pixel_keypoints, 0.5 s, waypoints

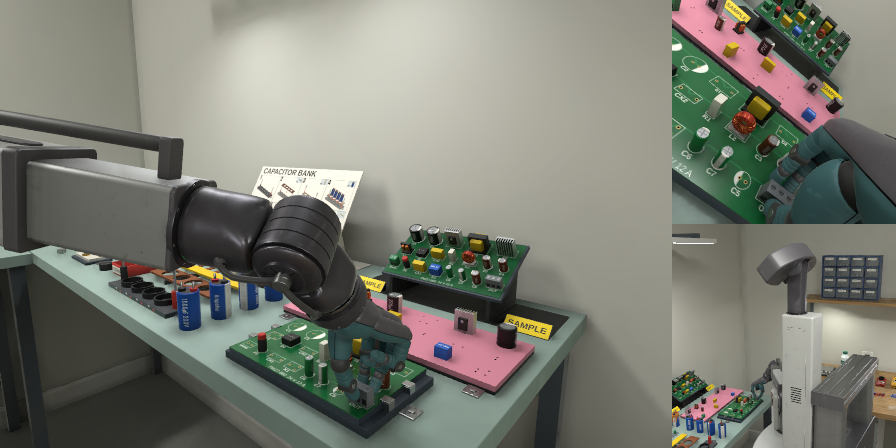R 30 196 507, 0 98 20, 68 -15 71, 12, tips 16 35 122, 24 62 122, 7 62 122, -8 28 65, -17 31 56. Base. Camera 312, 0 -98 -18

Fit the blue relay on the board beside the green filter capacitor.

R527598499514748494534728504t500496500i500503500m500503500r500501506l501500505 B500500500
